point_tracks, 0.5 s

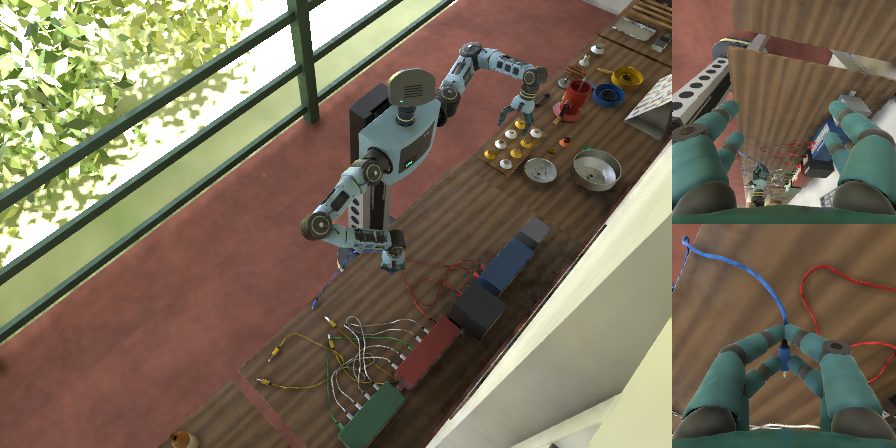R 225 168 1903, 4 48 88, 100 3 -7, 0, tips 19 -5 131, 19 6 132, -19 11 130, -19 -10 130. L 722 -399 1931, -11 70 71, 83 46 -32, 88, tips 19 52 131, 19 -52 131, -19 -52 131, -19 52 131. Base. Camera 2594, -5 -53 -85
0: (392.9, 252.1, 1.798)
1: (388.5, 264.7, 1.904)
2: (393.5, 264.9, 1.903)
3: (0.019, -0.005, 0.131)
4: (0.019, 0.006, 0.132)
5: (-0.019, 0.011, 0.130)
6: (-0.019, -0.010, 0.130)
10: (523.9, 99.0, 1.846)
11: (525.1, 130.3, 1.913)
12: (499.9, 119.9, 1.948)
13: (0.019, 0.052, 0.131)
14: (0.019, -0.052, 0.131)
15: (-0.019, -0.052, 0.131)
16: (-0.019, 0.052, 0.131)
base: (0.000, 0.000, 0.000)

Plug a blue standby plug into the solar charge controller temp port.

0: (430.3, 236.4, 1.825)
1: (423.6, 250.8, 1.928)
2: (428.1, 249.0, 1.932)
3: (0.019, 0.014, 0.120)
4: (0.019, -0.023, 0.113)
5: (-0.019, -0.014, 0.116)
6: (-0.019, 0.015, 0.116)
10: (524.0, 99.1, 1.846)
11: (525.2, 130.4, 1.914)
12: (499.9, 120.0, 1.949)
13: (0.019, 0.053, 0.132)
14: (0.019, -0.052, 0.132)
16: (-0.019, 0.053, 0.131)
